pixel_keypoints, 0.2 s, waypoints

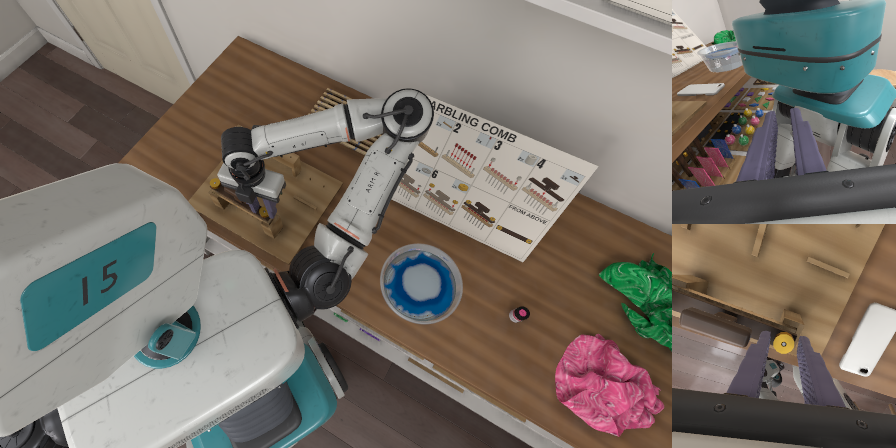R -173 -35 953, 0 39 92, 95 30 -13, 34. L -429 200 892, 93 34 13, -27 88 -38, 17. Base. Camera 993, 0 -39 -92

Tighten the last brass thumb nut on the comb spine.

R419444509424479504432480511 L257607501306643500314619500 B500500500
